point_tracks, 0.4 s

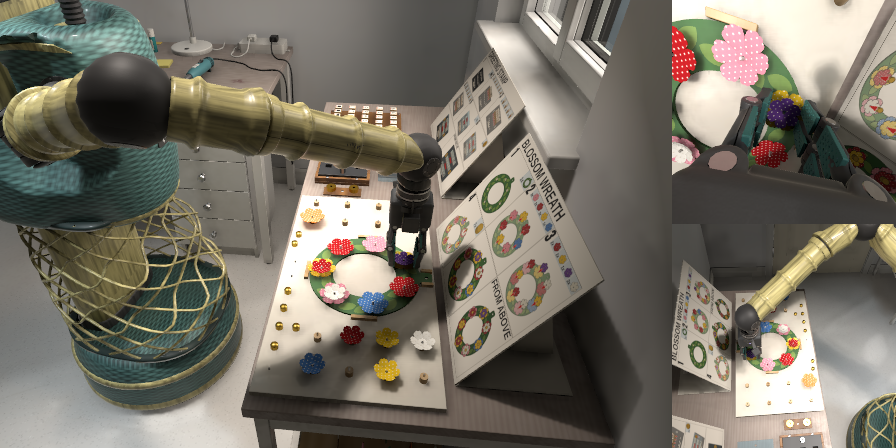R 145 62 979, -1 79 61, 99 7 -8, 40. Camera 694, 0 -79 -61
0: (409.9, 206.1, 0.905)
1: (389.4, 251.2, 0.982)
2: (418.0, 253.5, 0.977)

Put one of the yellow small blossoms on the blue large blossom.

0: (409.6, 206.0, 0.905)
1: (387.7, 251.0, 0.982)
2: (419.2, 253.5, 0.976)
